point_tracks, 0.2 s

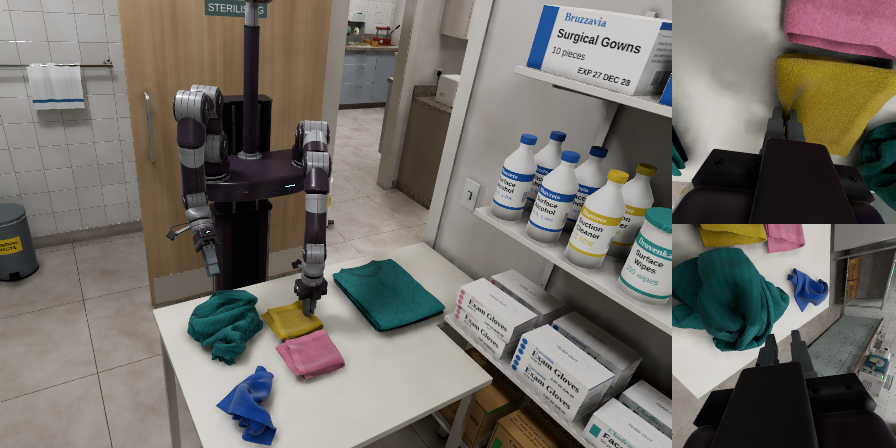R -359 138 1346, 28 94 -16, 44 -28 -86, 22. L -90 284 1509, -11 87 48, -89 13 -44, 8. Base. Camera 1815, 10 -87 -48
0: (202.2, 231.3, 1.366)
1: (210.4, 271.7, 1.364)
2: (213.4, 268.9, 1.328)
10: (310.6, 280.2, 1.451)
11: (303.4, 310.9, 1.503)
12: (311.3, 309.0, 1.515)
base: (0.000, 0.000, 0.000)

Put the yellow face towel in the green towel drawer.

0: (202.3, 231.4, 1.366)
1: (210.5, 271.8, 1.364)
2: (213.5, 269.1, 1.328)
10: (310.2, 276.3, 1.443)
11: (303.7, 306.9, 1.497)
12: (310.8, 305.2, 1.508)
